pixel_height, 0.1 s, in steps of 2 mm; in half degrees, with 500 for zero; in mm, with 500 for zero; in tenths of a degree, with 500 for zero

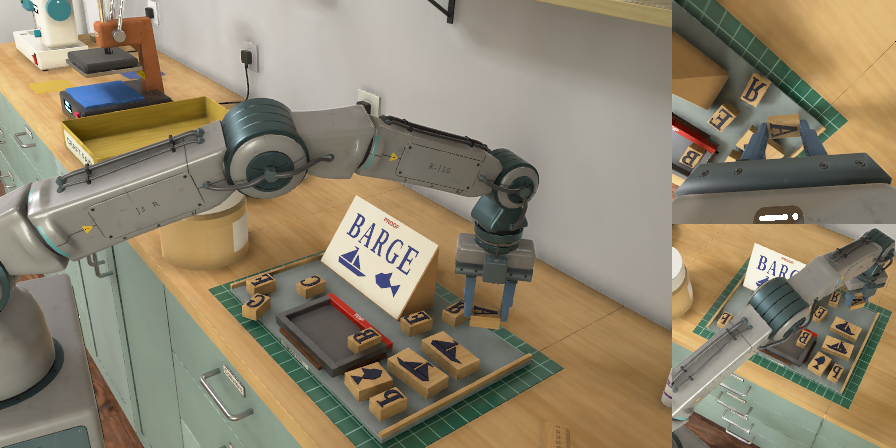R 243 608 864, 0 100 1, 98 0 -18, 44. Base. Camera 1561, 1 47 88, 100 -2 0

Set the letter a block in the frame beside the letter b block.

R468301484500491501494 B500500500
